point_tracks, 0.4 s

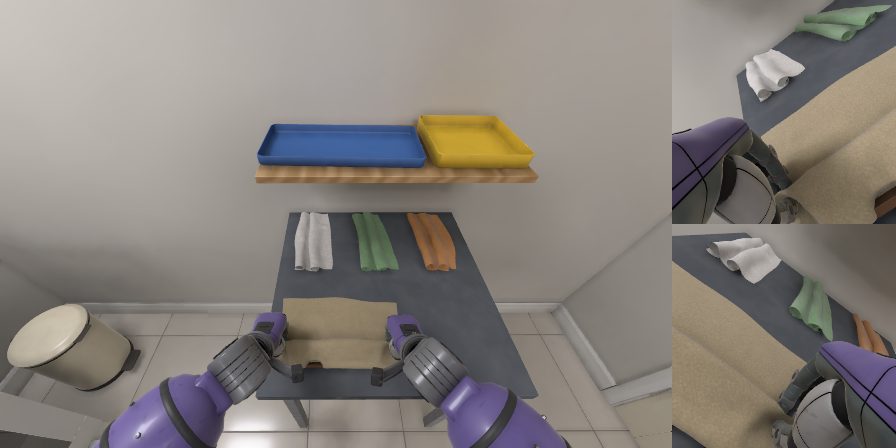R 129 281 590, 0 71 70, 0 -70 71, 1, tips 16 44 121, 21 58 124, 4 61 124, -12 60 122. L -127 277 594, 0 71 70, 0 70 -71, 2, tips 16 -43 121, 21 -59 123, 4 -62 124, -13 -61 122. Base. Head 0 45. Camera 631, 0 -71 -70
0: (401.2, 323.0, 0.506)
1: (392.5, 351.1, 0.582)
2: (391.0, 341.5, 0.597)
3: (0.016, 0.044, 0.121)
4: (0.021, 0.058, 0.124)
5: (0.004, 0.061, 0.124)
6: (-0.012, 0.060, 0.122)
10: (270.7, 320.5, 0.509)
11: (279.1, 348.8, 0.586)
12: (280.5, 338.8, 0.602)
13: (0.016, -0.043, 0.121)
14: (0.021, -0.059, 0.123)
15: (0.004, -0.062, 0.124)
16: (-0.013, -0.061, 0.122)
base: (0.000, 0.000, 0.000)
head: (-0.001, 0.780)

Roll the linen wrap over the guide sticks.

0: (401.3, 322.8, 0.506)
1: (392.5, 350.7, 0.583)
2: (391.1, 341.6, 0.597)
3: (0.016, 0.047, 0.121)
4: (0.021, 0.054, 0.123)
5: (0.004, 0.058, 0.124)
6: (-0.012, 0.058, 0.122)
10: (270.8, 320.5, 0.510)
11: (279.2, 348.3, 0.587)
12: (280.5, 339.3, 0.601)
13: (0.016, -0.045, 0.121)
14: (0.021, -0.057, 0.123)
15: (0.004, -0.060, 0.124)
16: (-0.013, -0.059, 0.122)
